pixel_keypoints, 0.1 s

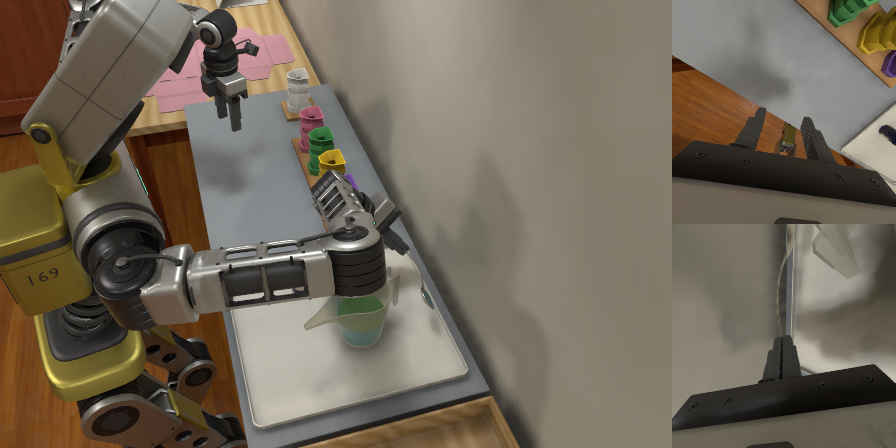R 130 46 1203, 66 51 55, -66 74 11, 1. L -234 -230 1315, -1 71 70, 60 57 -57, 50. Base. Camera 1806, 1 -72 -70

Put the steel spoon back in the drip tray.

R525503518565543517560552516 L386269500 B500500500
